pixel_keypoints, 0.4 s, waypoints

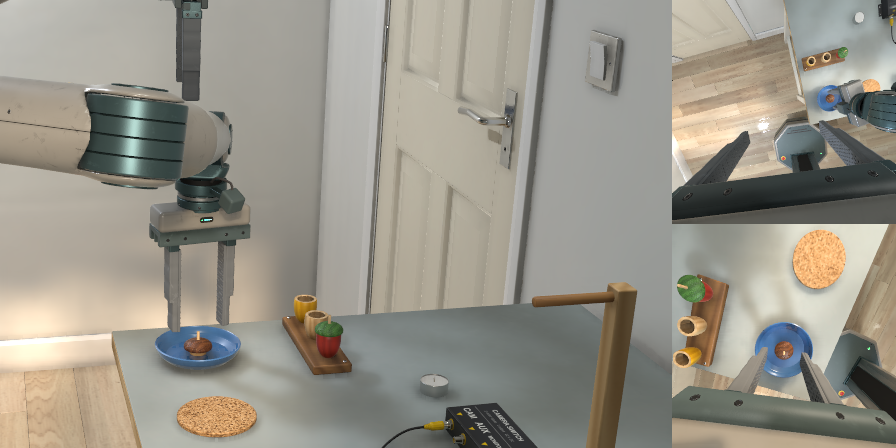R -192 131 1561, -5 95 31, -89 9 -44, 60. L -221 -210 1669, -5 95 31, 19 31 -93, 128. Camera 673, 5 -95 -31

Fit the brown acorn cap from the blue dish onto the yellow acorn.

R364553507 L353167500
